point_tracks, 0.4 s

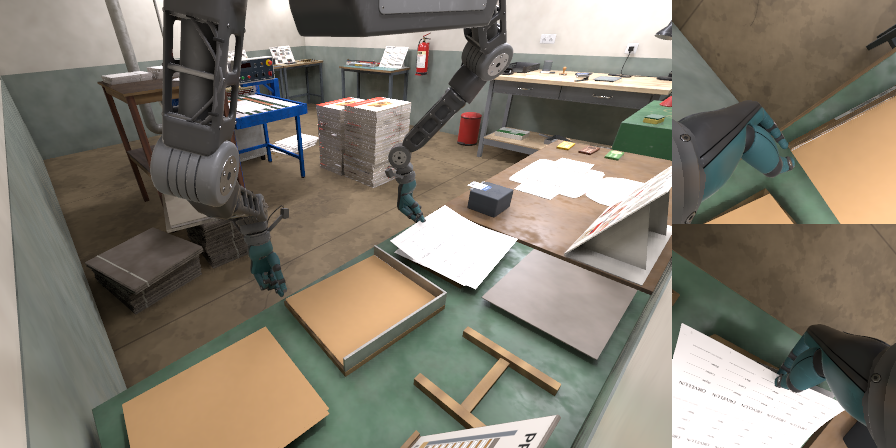R 278 -13 1129, 58 78 -24, -27 46 84, 0, tips 15 39 125, 16 52 126, 7 44 72, -10 41 65. L -141 171 888, 51 81 -29, 36 -51 -78, 7, tips 15 -31 124, 15 -62 125, 6 -44 75, -10 -40 66. Base. Camera 1465, -4 -86 -51
0: (396.7, 191.6, 1.158)
1: (420.8, 217.7, 1.120)
2: (417.9, 220.5, 1.137)
3: (0.015, 0.039, 0.125)
4: (0.016, 0.052, 0.126)
5: (0.007, 0.044, 0.072)
6: (-0.010, 0.041, 0.065)
10: (260.1, 250.4, 0.923)
11: (282.0, 287.0, 0.877)
12: (279.5, 290.8, 0.898)
13: (0.015, -0.031, 0.124)
14: (0.015, -0.062, 0.125)
15: (0.006, -0.044, 0.075)
16: (-0.010, -0.040, 0.066)
base: (0.000, 0.000, 0.000)

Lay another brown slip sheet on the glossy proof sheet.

0: (404.8, 170.3, 1.098)
1: (431.0, 196.6, 1.059)
2: (427.8, 200.0, 1.076)
3: (0.015, 0.048, 0.122)
4: (0.018, 0.044, 0.123)
5: (0.007, 0.044, 0.068)
6: (-0.010, 0.040, 0.061)
10: (237.7, 276.0, 0.852)
11: (260.2, 317.2, 0.807)
12: (258.1, 320.5, 0.828)
14: (0.015, -0.063, 0.125)
15: (0.006, -0.044, 0.074)
16: (-0.010, -0.040, 0.065)
